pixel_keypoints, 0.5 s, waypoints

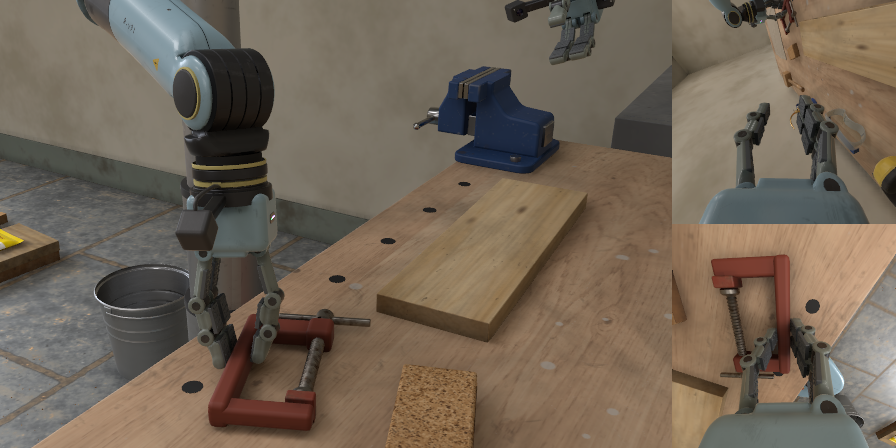R -83 113 687, 4 98 21, -99 1 13, 17. L 288 -237 975, -38 60 -70, 41 79 46, 38. Camera 393, 0 -92 -39

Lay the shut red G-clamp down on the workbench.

R398490499419685501396685498 L740165500731250500719189500
